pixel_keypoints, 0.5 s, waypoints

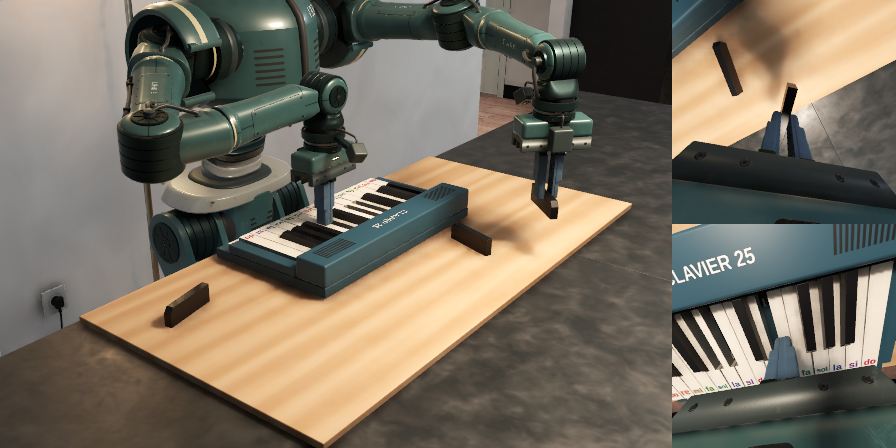R -19 -12 1358, 1 92 40, -63 31 -71, 0. L 334 -54 1308, 1 91 41, 99 -6 12, 11. Base. Camera 587, -1 -92 -40

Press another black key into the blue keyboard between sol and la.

R487385499491486500483491500 L715341500713448499702449500 B500500500
